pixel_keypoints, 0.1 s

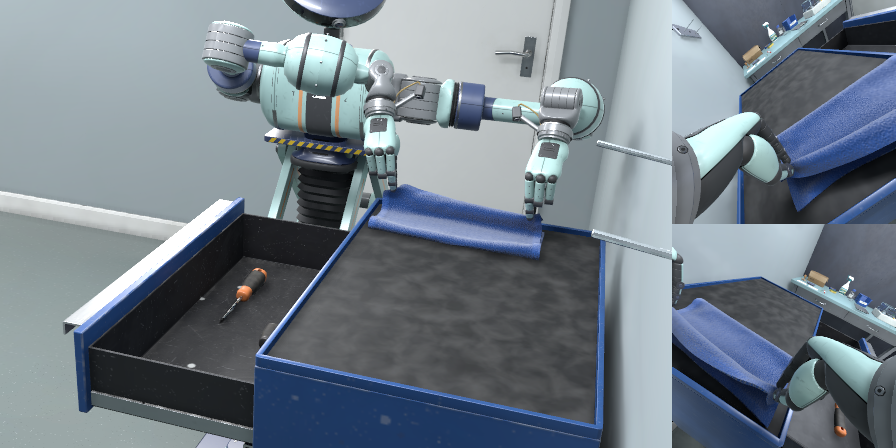R 111 -79 1693, 15 93 33, -19 36 -92, 0, tips 17 37 124, 18 53 125, 7 45 63, -10 43 55. L 369 -22 1599, -5 93 36, 35 -33 88, 0, tips 16 -39 124, 17 -55 126, 7 -45 63, -10 -43 56. Camera 779, 6 -92 -38

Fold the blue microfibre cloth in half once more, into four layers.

R547361505555446505554451505t500516494i501486494r500499501 L702398507694485507693490507t501485494i502515494m500500501r500501500
